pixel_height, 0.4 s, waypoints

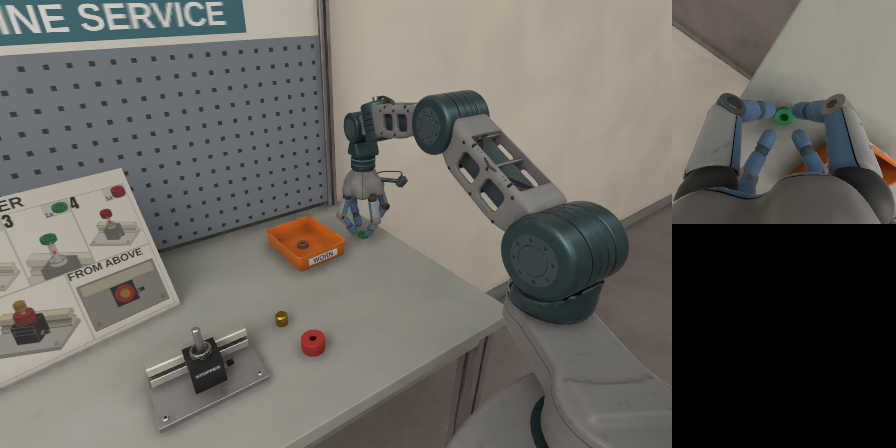R 54 483 898, 0 100 -1, -91 0 -42, 39, tips 0 -29 156, 27 0 156, 0 29 156, -28 0 156. Base. Camera 515, -2 47 88, 100 4 0

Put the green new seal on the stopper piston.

R363230015500500500503t500499501i503500502m500501501r498500501 B500500500
